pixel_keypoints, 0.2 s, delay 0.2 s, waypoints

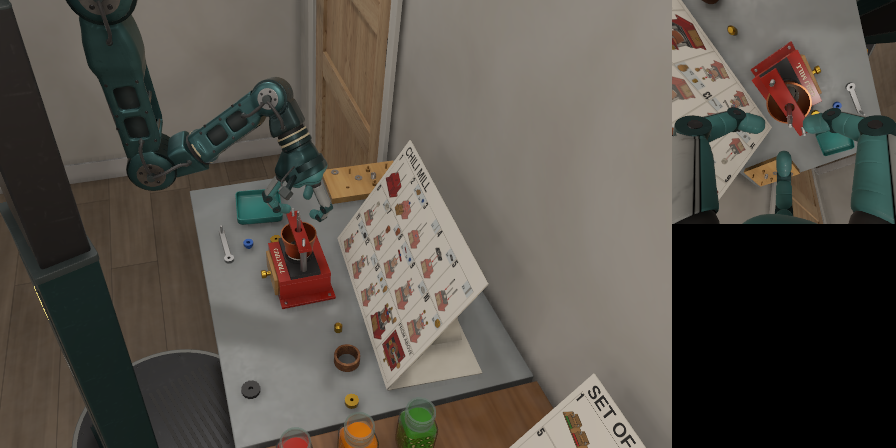R -66 -29 1264, -1 72 70, -70 -50 50, 48, tips 0 -32 137, 28 16 137, -28 16 136. Base. Camera 1025, 3 -74 -67

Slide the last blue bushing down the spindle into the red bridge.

R458386516471460526454435521t500504500i495497500m504497500 B500500500
